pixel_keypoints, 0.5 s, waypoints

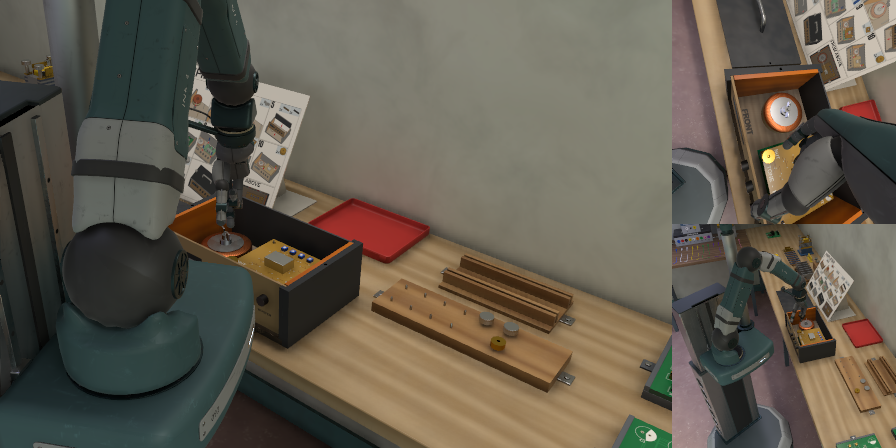R -183 -9 1153, -6 100 -4, 1 4 100, 51, tips 15 1 124, 15 90 126, 6 44 74. Base. Camera 722, 5 -88 -48

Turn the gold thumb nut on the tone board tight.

R384403478393511531393499503t500521500i500479500m500499501 B500500500
